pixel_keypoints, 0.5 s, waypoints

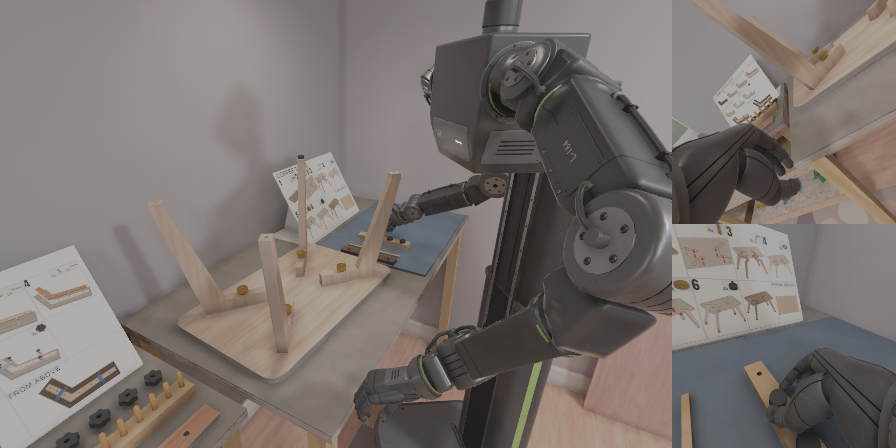R 161 39 1358, -53 80 29, -7 -39 92, 12, tips 13 23 104, 13 58 105, 6 37 55, -8 34 50, -17 33 45. L 69 324 626, -19 89 42, 95 26 -14, 13, tips 13 -27 104, 17 -52 106, 3 -52 105, -11 -52 102, -23 -54 92. Base. Camera 605, -1 -92 -39

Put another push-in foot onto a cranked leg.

R556456479539497479537494471t501510497i501491498m500501498r500501498l500501498 L556700500548781500527769501t500500500i500500500m500500501r500500500l500500500 B500500500
